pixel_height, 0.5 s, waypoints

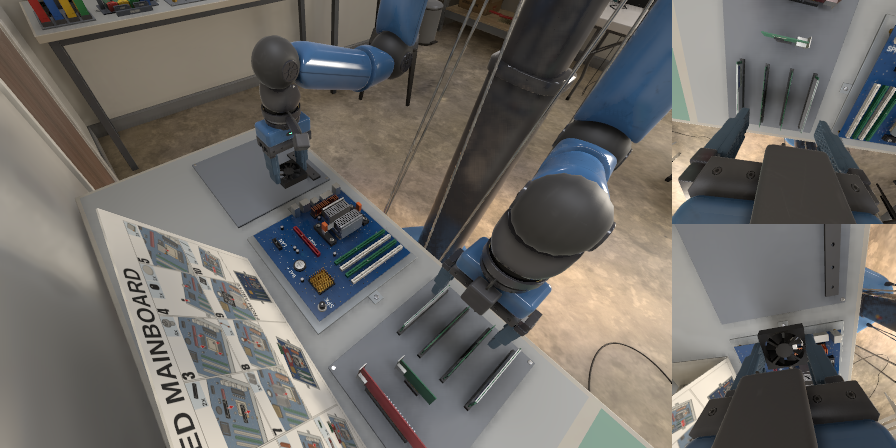R -91 442 497, -1 100 0, 78 0 63, 57. L 211 429 179, 0 100 0, -62 0 78, 94. Base. Camera 556, 2 78 62, 100 -3 0

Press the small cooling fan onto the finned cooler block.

R332190112499500500490 L467309126 B500500500
